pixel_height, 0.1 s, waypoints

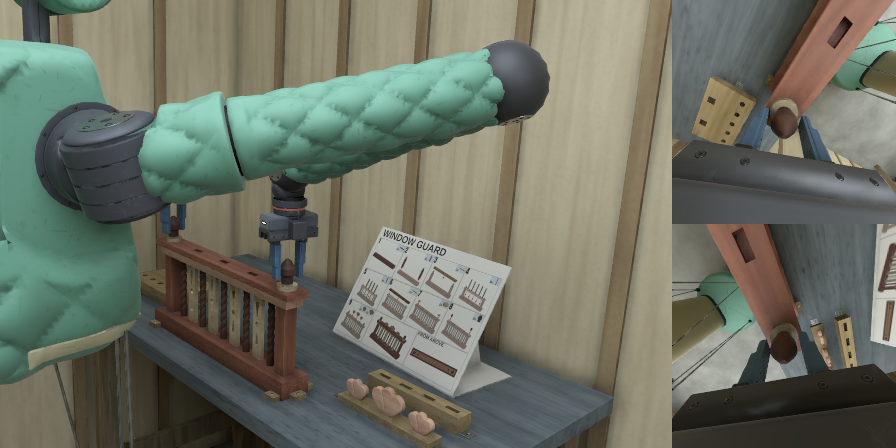R -79 408 1320, 0 100 -1, 83 0 56, 41. L -385 407 1657, 0 100 0, -47 0 -88, 43. Base. Camera 666, 1 22 97, 100 -5 0

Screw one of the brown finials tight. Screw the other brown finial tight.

R287271257500502500459 L172226258500502500457 B500500500
